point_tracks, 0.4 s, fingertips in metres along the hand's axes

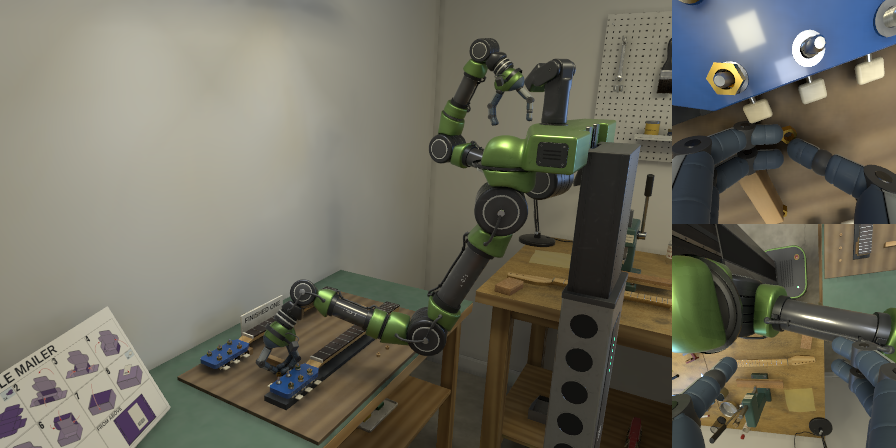R 555 -334 1669, 11 98 14, -82 1 58, 90, tips 0 -54 146, 12 53 147, -12 53 147. L -160 413 1465, -6 97 24, -85 7 -52, 3, tips 0 12 129, 12 -9 131, -12 -7 130. Base. Camera 1672, 1 -96 -27
0: (508.0, 78.6, 1.653)
1: (528.4, 115.2, 1.638)
2: (493.3, 119.6, 1.701)
3 thumb: (0.000, -0.054, 0.146)
4 index: (0.012, 0.053, 0.147)
5 middle: (-0.012, 0.053, 0.147)
10: (278.9, 332.3, 1.436)
11: (273.6, 373.0, 1.459)
12: (281.0, 371.2, 1.471)
13 thumb: (0.000, 0.012, 0.129)
14 index: (0.012, -0.009, 0.131)
15 middle: (-0.012, -0.007, 0.130)
base: (0.000, 0.000, 0.000)

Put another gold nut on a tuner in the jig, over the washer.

0: (508.1, 78.6, 1.653)
1: (528.5, 115.2, 1.638)
2: (493.3, 119.6, 1.701)
10: (280.6, 322.5, 1.411)
11: (276.7, 364.8, 1.430)
12: (282.2, 362.3, 1.445)
13 thumb: (0.000, 0.010, 0.127)
14 index: (0.012, -0.008, 0.130)
